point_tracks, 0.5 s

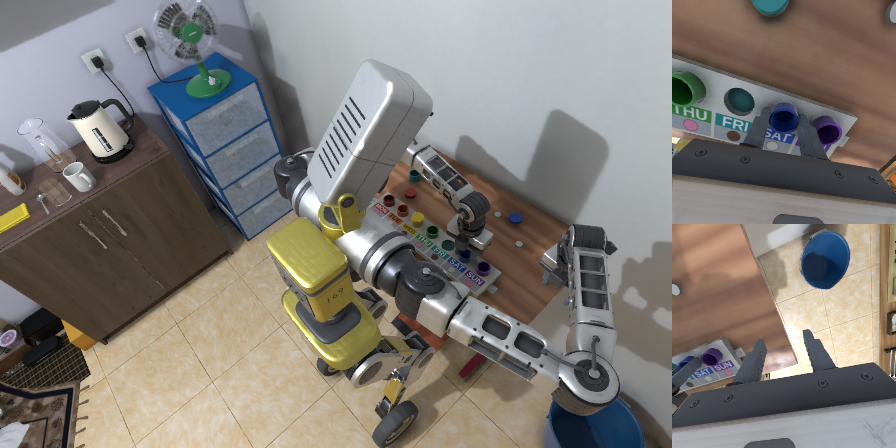R 530 160 977, 15 61 78, 53 61 -59, 52. L 371 86 1166, 15 61 78, 70 48 -52, 37. Base. Camera 1047, -15 -61 -78
0: (571.2, 263.1, 0.884)
1: (544.0, 279.5, 0.998)
2: (569.3, 300.8, 0.956)
10: (469.1, 227.7, 1.073)
11: (473.7, 258.3, 1.152)
12: (456.3, 247.9, 1.181)
base: (0.000, 0.000, 0.000)

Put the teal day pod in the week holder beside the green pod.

0: (568.7, 259.0, 0.892)
1: (545.1, 278.5, 1.000)
2: (563.5, 293.8, 0.969)
10: (469.5, 225.4, 1.066)
11: (476.1, 257.6, 1.141)
12: (454.6, 244.8, 1.177)
